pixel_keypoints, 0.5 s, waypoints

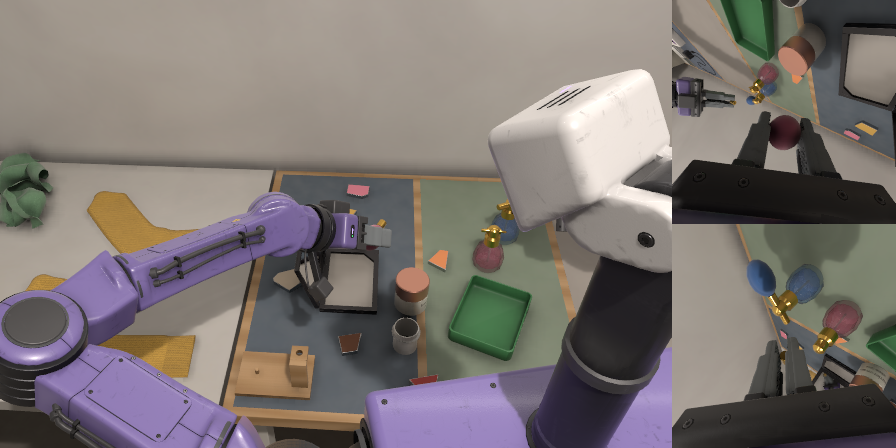R 344 -36 1087, -49 -2 87, -3 100 0, 11. L 60 22 994, 67 11 73, -74 0 68, 33. Base. Camera 876, -1 -73 -69

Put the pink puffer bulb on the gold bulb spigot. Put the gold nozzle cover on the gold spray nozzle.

R758478493697470492697487492 L538478564584479540587495568 B500500500
